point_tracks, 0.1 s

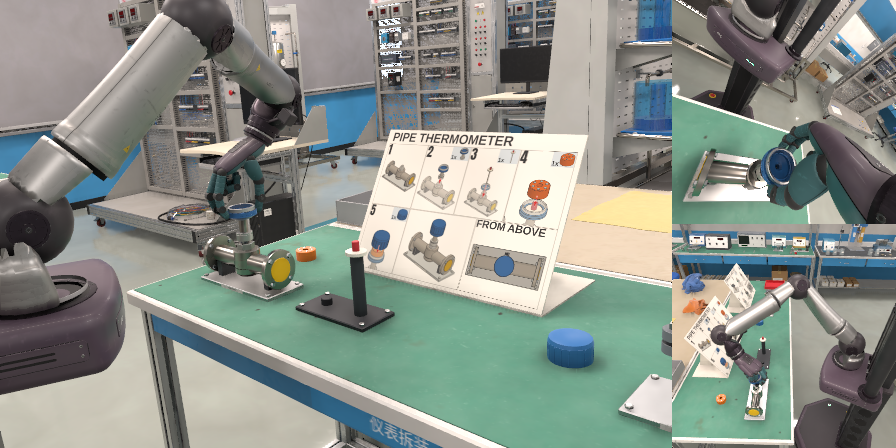R -184 -29 1189, 9 96 25, -91 19 -37, 52, tips 14 13 125, 24 80 125, 6 79 125, -10 40 62, -21 39 56. Base. Camera 1214, -8 -96 -26
0: (231.4, 146.0, 1.159)
1: (257.7, 204.6, 1.202)
2: (221.7, 211.2, 1.176)
3: (0.014, 0.013, 0.125)
4: (0.024, 0.080, 0.125)
5: (0.006, 0.079, 0.125)
6: (-0.010, 0.040, 0.062)
7: (-0.021, 0.039, 0.056)
base: (0.000, 0.000, 0.000)

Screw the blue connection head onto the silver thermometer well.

0: (231.3, 146.4, 1.158)
1: (253.2, 207.8, 1.182)
2: (225.7, 208.7, 1.196)
3: (0.016, 0.031, 0.122)
4: (0.023, 0.071, 0.124)
5: (0.006, 0.073, 0.124)
6: (-0.010, 0.040, 0.060)
7: (-0.020, 0.040, 0.055)
